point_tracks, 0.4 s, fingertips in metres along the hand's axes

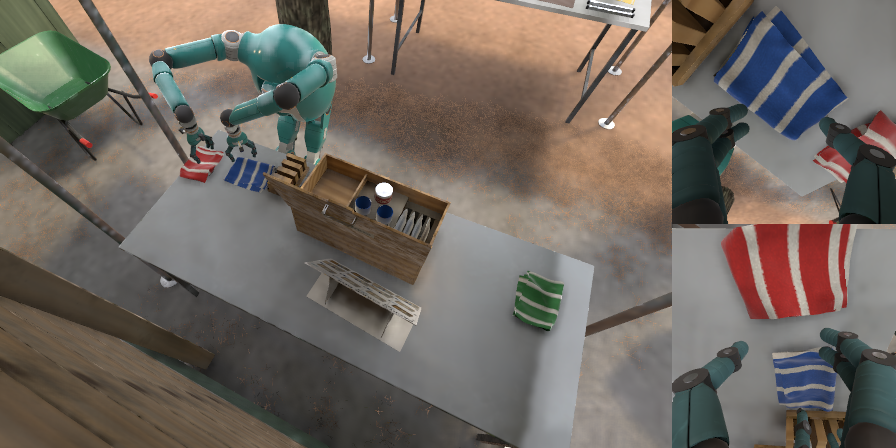R -618 -331 1640, 2 51 86, 37 -80 47, 79, tips 0 -49 146, 12 47 147, -12 48 147. L -434 -318 1638, 1 50 87, -93 33 -17, 79, tips 0 49 146, 12 -48 147, -12 -47 147. Base. Camera 1382, -3 -49 -87
0: (193.6, 133.6, 1.537)
1: (197.1, 159.9, 1.617)
2: (208.8, 144.9, 1.664)
3 thumb: (0.000, -0.049, 0.146)
4 index: (0.012, 0.047, 0.147)
5 middle: (-0.012, 0.048, 0.147)
10: (235.5, 136.9, 1.534)
11: (231.8, 158.3, 1.630)
12: (252.4, 152.0, 1.647)
13 thumb: (0.000, 0.049, 0.146)
14 index: (0.012, -0.048, 0.147)
15 middle: (-0.012, -0.047, 0.147)
base: (0.000, 0.000, 0.000)

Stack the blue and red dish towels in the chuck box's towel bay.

0: (185.0, 138.1, 1.544)
1: (189.2, 164.0, 1.625)
2: (200.7, 148.7, 1.671)
4 index: (0.012, 0.048, 0.147)
5 middle: (-0.012, 0.048, 0.146)
10: (230.8, 138.2, 1.548)
11: (227.2, 156.9, 1.651)
12: (248.5, 155.0, 1.654)
14 index: (0.012, -0.048, 0.146)
15 middle: (-0.012, -0.048, 0.147)
